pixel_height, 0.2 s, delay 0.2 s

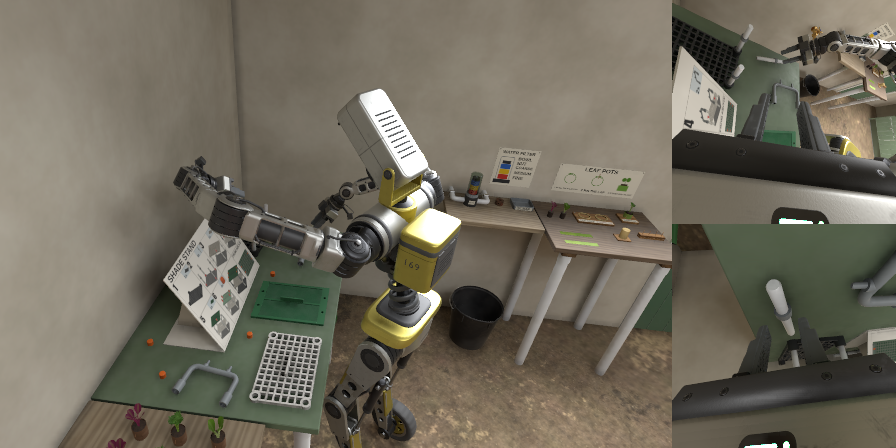R -25 1018 1532, -60 79 -7, 12 0 -99, 34. L -278 714 1225, 48 58 65, 86 -45 -24, 34. Base. Camera 1073, 4 55 84, 100 -6 0

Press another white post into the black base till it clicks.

R313230026500500500500 L235194359 B500500500
